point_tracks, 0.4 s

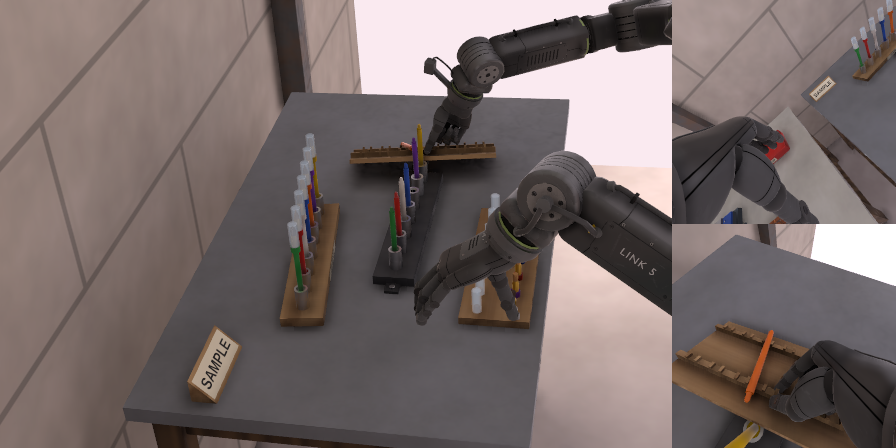R 173 -142 2090, -46 88 10, 10 -5 99, 0, tips 13 32 104, 14 46 105, 6 37 58, -8 34 52, -17 33 47. L 152 98 1283, 9 82 56, 97 5 -23, 81, tips 13 10 103, 18 -89 104, 3 -90 105, -11 -90 102, -24 -88 86. Base. Camera 1929, -9 -82 -56
0: (458.0, 89.6, 2.078)
1: (427.7, 147.1, 2.080)
2: (427.9, 147.2, 2.100)
3: (0.013, 0.032, 0.104)
4: (0.014, 0.046, 0.105)
5: (0.006, 0.037, 0.058)
6: (-0.008, 0.034, 0.052)
7: (-0.017, 0.033, 0.047)
10: (465.2, 222.4, 1.216)
11: (512.1, 311.8, 1.271)
12: (424.4, 305.7, 1.295)
13: (0.013, 0.010, 0.103)
14: (0.018, -0.089, 0.104)
15: (0.003, -0.090, 0.105)
16: (-0.011, -0.090, 0.102)
17: (-0.024, -0.088, 0.086)
base: (0.000, 0.000, 0.000)

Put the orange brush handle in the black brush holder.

0: (458.2, 85.5, 2.081)
1: (427.4, 142.6, 2.081)
2: (427.7, 143.0, 2.100)
3: (0.014, 0.045, 0.099)
4: (0.016, 0.034, 0.100)
5: (0.006, 0.037, 0.055)
6: (-0.008, 0.034, 0.050)
7: (-0.017, 0.033, 0.044)
10: (465.3, 222.3, 1.216)
11: (512.2, 311.7, 1.271)
12: (424.5, 305.5, 1.295)
